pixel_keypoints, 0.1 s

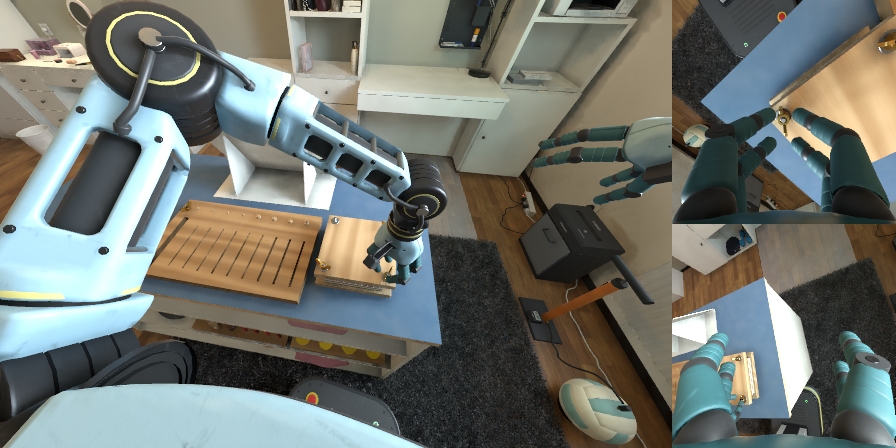R 416 -90 388, -11 9 99, 87 48 5, 112, tips 19 -66 131, 19 66 131, -19 66 131, -19 -66 131. L 116 94 484, 0 65 76, -66 -57 48, 16, tips 19 16 131, 19 -16 131, -19 -16 131, -19 16 131. Base. Head 17 50. Camera 1330, 0 -65 -76

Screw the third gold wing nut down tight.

R852373500t500501501i500500500m500500500r500500500 L565518522547561512558572523t500501500i500499500m500499500r500500500 B500500500
